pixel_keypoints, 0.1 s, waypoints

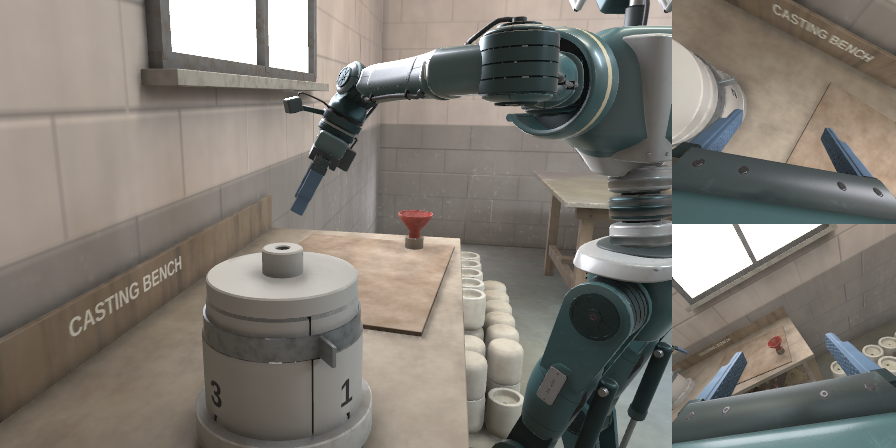R 698 -292 1450, -92 13 37, 37 -1 93, 110. L -59 -41 902, -47 86 19, -2 -23 97, 110. Base. Camera 434, 1 -97 -23

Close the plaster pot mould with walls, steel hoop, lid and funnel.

R806323500 L503371575478449576467469588 B500500500
